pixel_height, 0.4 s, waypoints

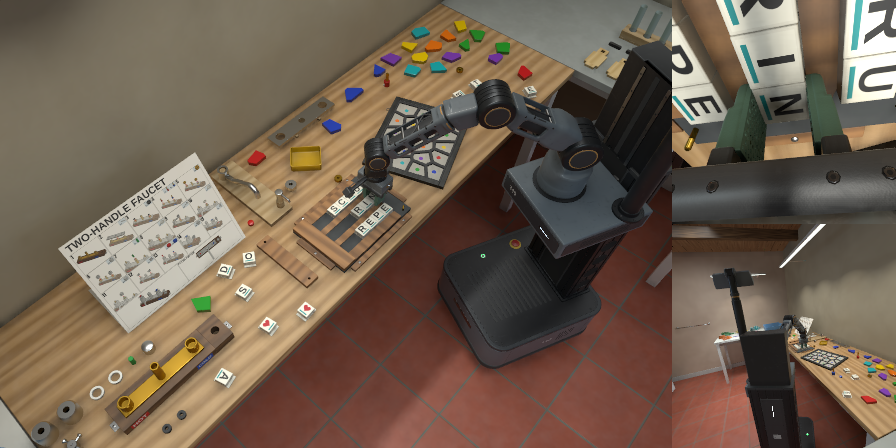R 99 1387 1073, 0 100 0, -74 0 67, 33. Base. Camera 1419, -1 82 57, 100 1 0

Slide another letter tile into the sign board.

R370197032500500499512 B500500500
